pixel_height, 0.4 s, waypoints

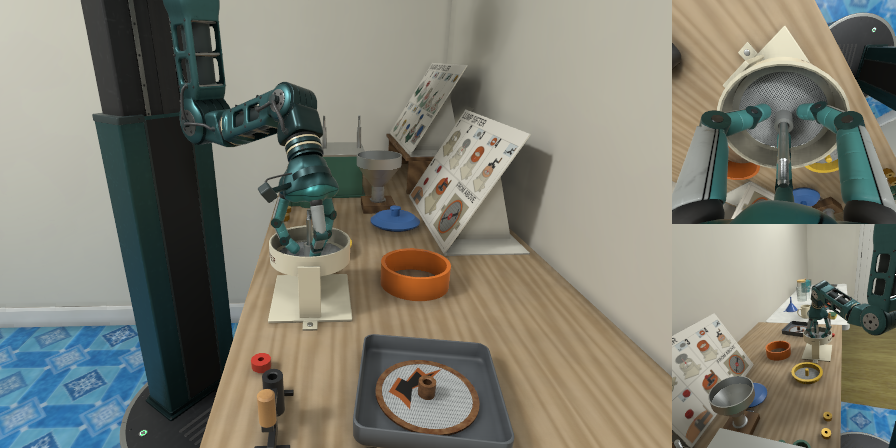R -47 309 687, 0 100 0, -37 0 93, 36, tips 0 -26 152, 23 13 152, -23 13 152. Base. Camera 412, 0 36 93, 100 0 0

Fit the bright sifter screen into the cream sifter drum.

R308232128500500500502t500499501i501500501m499501501 B500500500
